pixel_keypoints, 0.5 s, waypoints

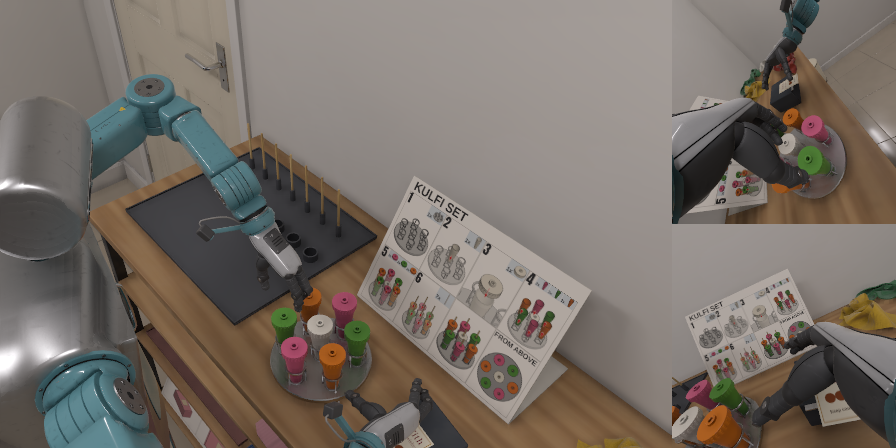R 83 282 1089, -14 -27 95, 99 -10 12, 96, tips 15 -12 123, 21 105 124, 4 106 125. L -100 130 1198, -1 75 66, -80 -40 45, 58, tips 15 -6 125, 20 -89 126, 4 -69 119. Base. Camera 1083, 1 -74 -67

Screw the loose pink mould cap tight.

R565808500t500500500i500501499m500500500 L442532500427587503464620497t500518498i496483497m502526455 B500500500
